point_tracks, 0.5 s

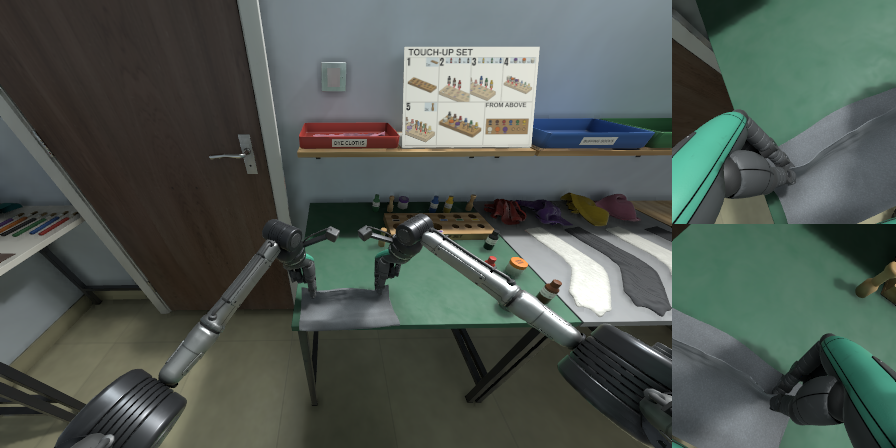R 119 178 618, -14 97 19, -6 -20 98, 0, tips 15 40 126, 18 52 126, 6 45 63, -10 43 56, -22 42 51. L -61 184 604, 21 96 21, 6 20 -98, 0, tips 13 -44 125, 16 -53 126, 6 -45 63, -10 -43 56, -22 -42 51. Base. Head 0 28. Camera 1294, 0 -81 -59
0: (386.2, 246.0, 0.595)
1: (379.0, 289.2, 0.608)
2: (377.1, 285.7, 0.628)
3: (0.015, 0.040, 0.126)
4: (0.018, 0.052, 0.126)
5: (0.006, 0.045, 0.063)
6: (-0.010, 0.043, 0.056)
7: (-0.022, 0.042, 0.051)
10: (301.8, 249.8, 0.578)
11: (312.2, 293.1, 0.594)
12: (312.5, 289.3, 0.614)
13: (0.013, -0.044, 0.125)
14: (0.016, -0.053, 0.126)
15: (0.006, -0.045, 0.063)
16: (-0.010, -0.043, 0.056)
17: (-0.022, -0.042, 0.051)
base: (0.000, 0.000, 0.000)
head: (0.002, 0.490)

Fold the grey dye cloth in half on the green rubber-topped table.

0: (383.5, 247.0, 0.627)
1: (377.6, 289.4, 0.630)
2: (375.9, 286.5, 0.650)
3: (0.017, 0.061, 0.117)
4: (0.020, 0.031, 0.117)
6: (-0.011, 0.043, 0.056)
10: (303.2, 251.2, 0.610)
11: (312.9, 293.9, 0.614)
12: (313.2, 290.8, 0.634)
13: (0.017, -0.065, 0.117)
14: (0.021, -0.032, 0.117)
16: (-0.011, -0.043, 0.056)
17: (-0.021, -0.041, 0.051)
